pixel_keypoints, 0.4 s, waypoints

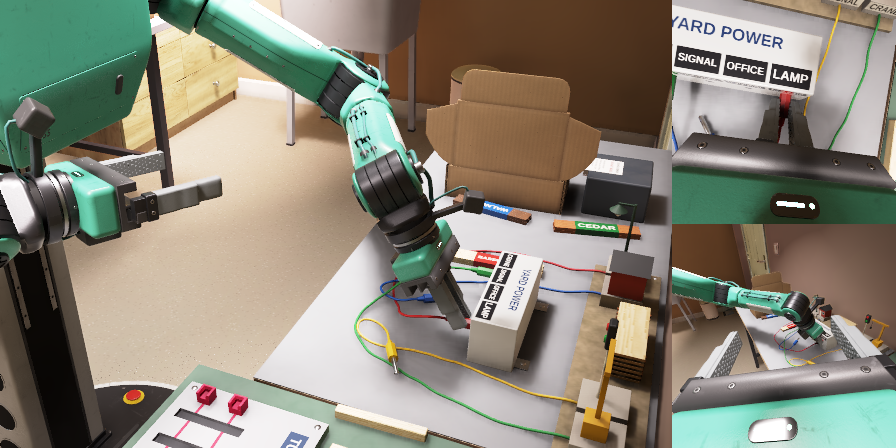R -164 -52 769, 77 -26 59, 64 28 -71, 110. L 166 124 992, 48 84 25, -40 46 -79, 12. Camera 645, -1 -87 -49

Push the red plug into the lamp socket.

R233465500316405500376447500 L581524500616650494625620506
